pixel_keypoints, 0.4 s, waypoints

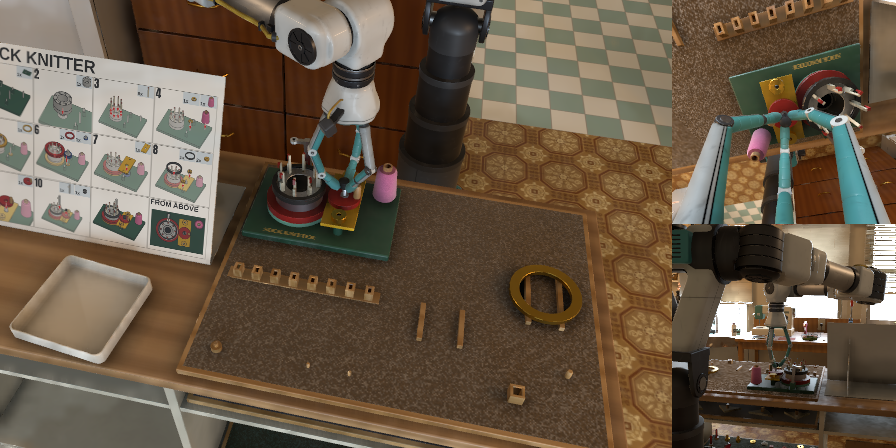R 16 -68 1015, -4 68 73, -57 -61 54, 11, tips 0 -11 198, 12 6 199, -9 7 199. Base. Camera 1583, 4 -69 -72

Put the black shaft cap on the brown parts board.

R543351478540445483532434477t500507499i485493494m512495496 B500500500
